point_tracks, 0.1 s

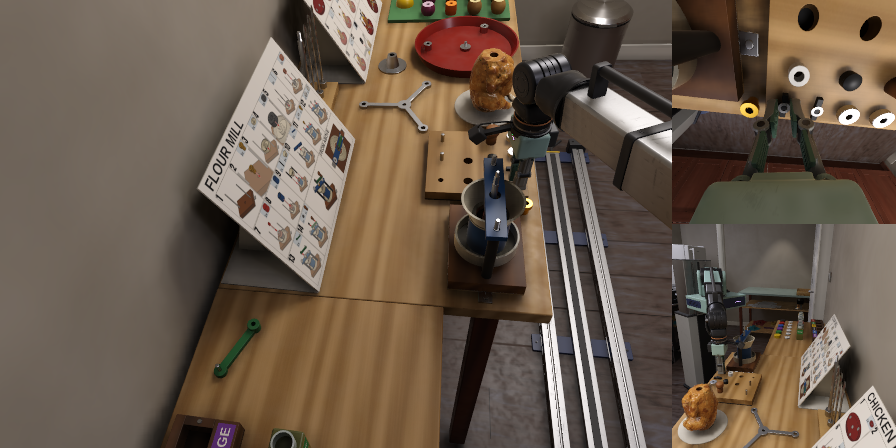R 357 -89 989, 10 64 76, -1 -77 64, 15. Camera 779, -11 -64 -76
0: (528.3, 130.1, 0.897)
1: (518.9, 184.2, 0.978)
2: (514.6, 171.5, 1.000)

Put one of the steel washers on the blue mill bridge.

0: (529.6, 124.4, 0.888)
1: (519.9, 178.7, 0.969)
2: (515.9, 167.4, 0.989)
